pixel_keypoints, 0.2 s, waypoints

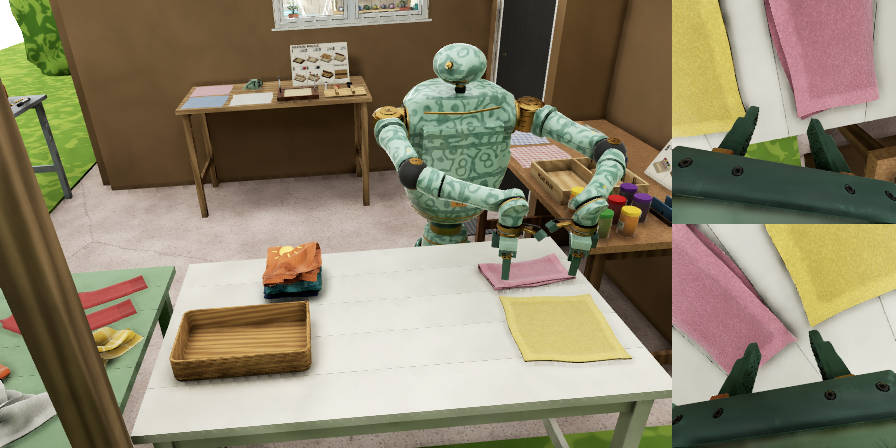R 496 133 1502, 7 89 45, -31 45 -84, 58. L 690 118 1502, 4 83 56, 32 -54 78, 58. Base. Camera 1736, -5 -88 -48

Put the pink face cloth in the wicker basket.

R674499522675545515666562521 L737507498730546496723567502 B500501500
